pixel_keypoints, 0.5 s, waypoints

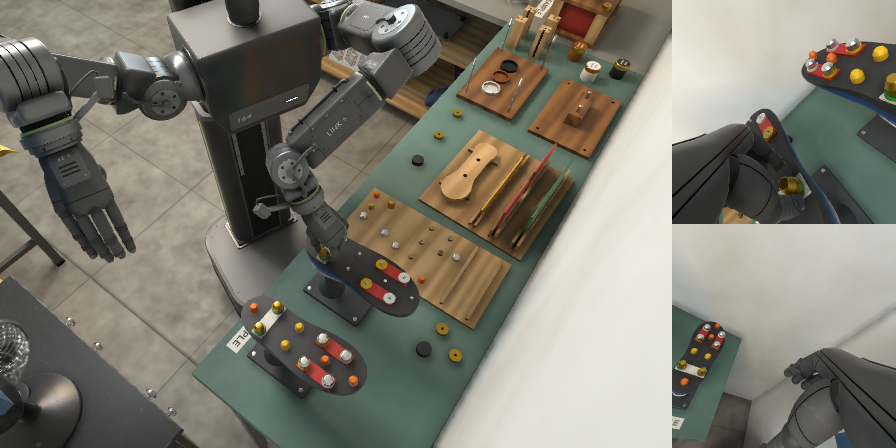R -294 -4 645, -2 55 83, 52 71 -46, 81, tips 13 -10 103, 18 89 104, 3 90 105, -11 90 102, -24 88 86. L -22 57 944, -3 55 83, -77 -54 33, 10, tips 12 -23 105, 13 -55 106, 6 -37 60, -8 -34 53, -18 -33 48. Base. Camera 1015, 2 -55 -83

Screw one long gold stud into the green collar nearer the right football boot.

R241403500269455500292535500 L487490500483538498492545502t501485496i502515495m500500499r500500500l500500500 B500500500
